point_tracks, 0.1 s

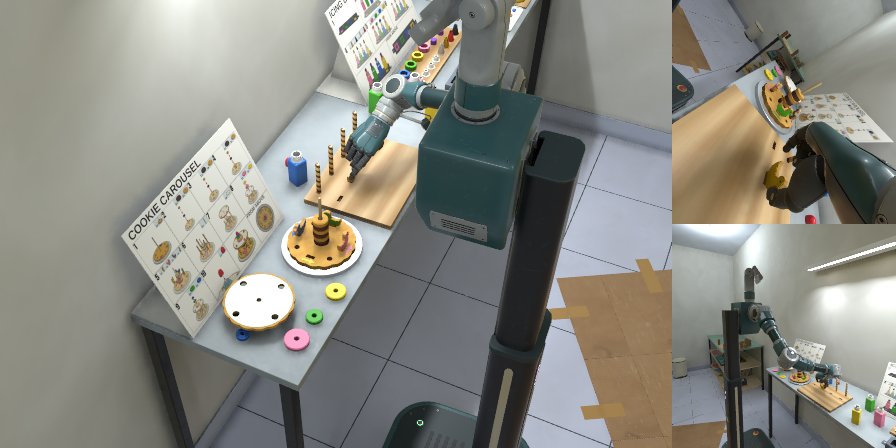R 57 -140 2182, -38 67 64, -42 49 -77, 36, tips 14 11 124, 15 82 125, 6 43 74, -10 40 66, -21 39 60. Base. Camera 1530, -2 -70 -72
0: (376.3, 133.5, 2.106)
1: (361.6, 163.5, 2.204)
2: (352.8, 173.2, 2.161)
3: (0.014, 0.011, 0.124)
4: (0.015, 0.082, 0.125)
5: (0.006, 0.043, 0.074)
6: (-0.010, 0.040, 0.066)
7: (-0.021, 0.039, 0.060)
base: (0.000, 0.000, 0.000)

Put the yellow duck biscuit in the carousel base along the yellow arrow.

0: (371.8, 136.6, 2.120)
1: (357.4, 166.3, 2.218)
2: (348.5, 176.0, 2.175)
4: (0.015, 0.083, 0.125)
6: (-0.010, 0.040, 0.065)
